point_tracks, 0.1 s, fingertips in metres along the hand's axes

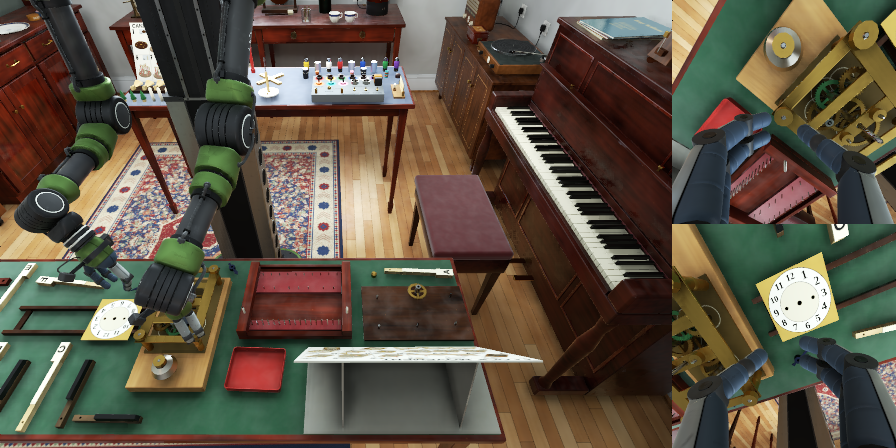R -543 147 881, 1 71 70, -95 -21 22, 35, tips 0 -27 146, 12 25 147, -12 24 147. L -327 227 794, 1 70 71, -60 -56 57, 28, tips 0 23 146, 12 -22 146, -12 -22 147. Base. Camera 1655, -1 -71 -71
0: (92.6, 250.4, 0.797)
1: (125.2, 284.9, 0.875)
2: (107.3, 279.4, 0.887)
3 thumb: (0.000, -0.027, 0.146)
4 index: (0.012, 0.025, 0.147)
5 middle: (-0.012, 0.024, 0.147)
10: (170.9, 294.6, 0.709)
11: (185.0, 317.0, 0.808)
12: (193.0, 332.8, 0.780)
13 thumb: (0.000, 0.023, 0.146)
14 index: (0.012, -0.022, 0.146)
15 middle: (-0.012, -0.022, 0.147)
base: (0.000, 0.000, 0.000)

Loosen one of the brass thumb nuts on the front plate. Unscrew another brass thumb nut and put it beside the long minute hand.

0: (102.1, 246.0, 0.803)
1: (131.7, 281.1, 0.881)
2: (117.6, 274.7, 0.895)
3 thumb: (0.000, -0.023, 0.145)
4 index: (0.012, 0.021, 0.146)
5 middle: (-0.012, 0.020, 0.146)
10: (170.8, 294.6, 0.709)
11: (184.9, 317.1, 0.808)
12: (192.9, 332.8, 0.780)
13 thumb: (0.000, 0.024, 0.146)
14 index: (0.012, -0.023, 0.146)
